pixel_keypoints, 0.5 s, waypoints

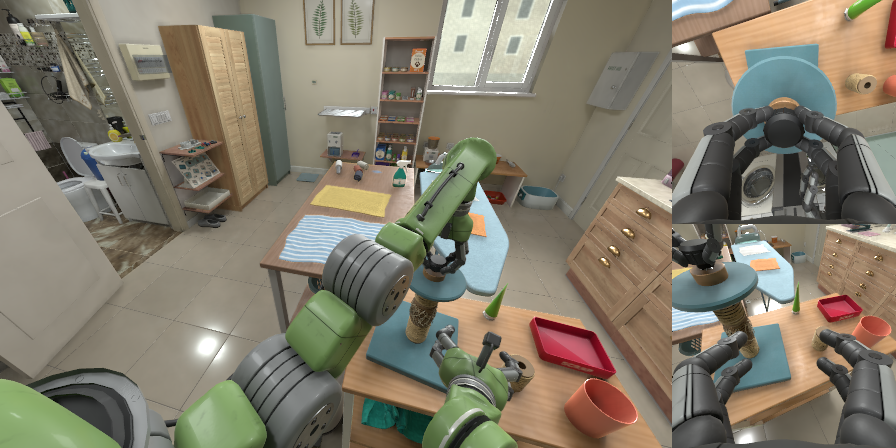R 268 249 487, 50 2 87, 82 32 -48, 80, tips 18 -48 146, 18 48 146, -18 48 146, -18 -48 146. L 248 93 610, 0 83 56, 86 28 -42, 21, tips 20 18 146, 18 -19 146, -18 -18 146, -18 19 146. Camera 751, 0 -83 -56

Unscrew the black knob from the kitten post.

R633737500608667503666712497t500500500i500500500m500500500r500500500 L612493499609561494590549504t500503500i500498500m500497500r500503500
